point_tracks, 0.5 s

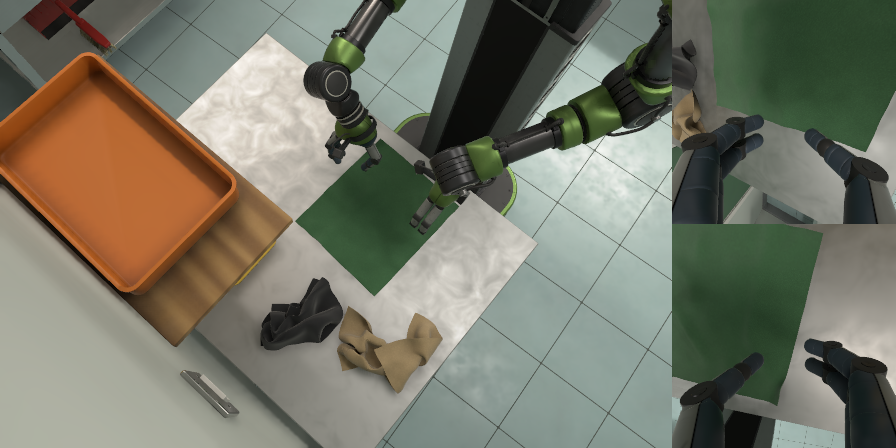R 37 -144 1335, -4 47 88, -90 -40 17, 44, tips 0 -31 145, 12 30 146, -12 30 146. L 202 -13 1300, -26 55 79, 61 -54 58, 44, tips 0 31 145, 12 -30 146, -12 -30 147. Base. Camera 2141, 0 -28 -96
0: (355.3, 126.7, 1.230)
1: (364.4, 164.7, 1.330)
2: (338.7, 153.9, 1.341)
3: (0.000, -0.031, 0.145)
4: (0.012, 0.030, 0.146)
5: (-0.012, 0.030, 0.146)
10: (449.3, 184.4, 1.205)
11: (434.2, 209.4, 1.319)
12: (418.9, 225.0, 1.282)
13: (0.000, 0.031, 0.145)
14: (0.012, -0.030, 0.146)
15: (-0.012, -0.030, 0.147)
base: (0.000, 0.000, 0.000)

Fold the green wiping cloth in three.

0: (347.3, 139.6, 1.222)
1: (356.2, 172.0, 1.329)
2: (327.7, 169.6, 1.326)
10: (435.8, 199.4, 1.194)
11: (424.1, 221.3, 1.310)
12: (407.5, 238.0, 1.276)
